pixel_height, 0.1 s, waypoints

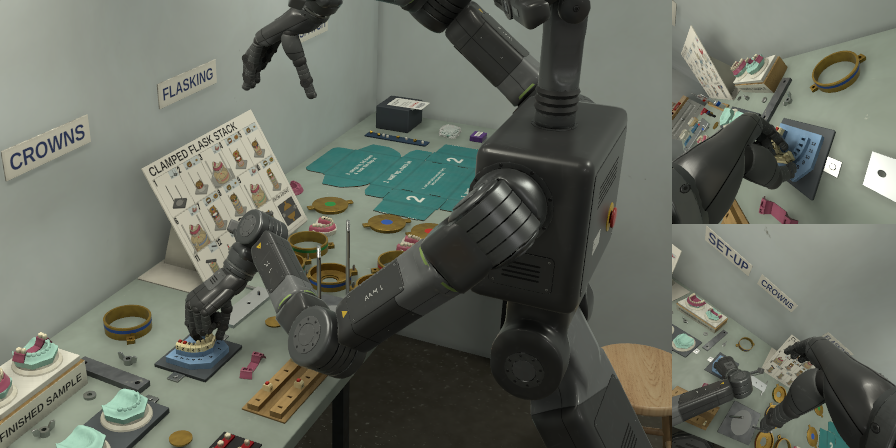R -93 434 1430, 0 100 0, -90 0 45, 96, tips 15 -12 123, 21 106 124, 4 106 125, -13 107 122, -28 104 102. L -233 901 1408, 0 100 -2, 91 1 42, 11, tips 15 -29 124, 15 -66 125, 7 -43 73, -10 -40 63, -21 -39 59. Base. Camera 944, 0 43 90, 100 0 0

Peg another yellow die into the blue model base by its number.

R278086511500500500500 L210320077499500500499t500500500i500501500m500500501r500500503l500500501 B499500500
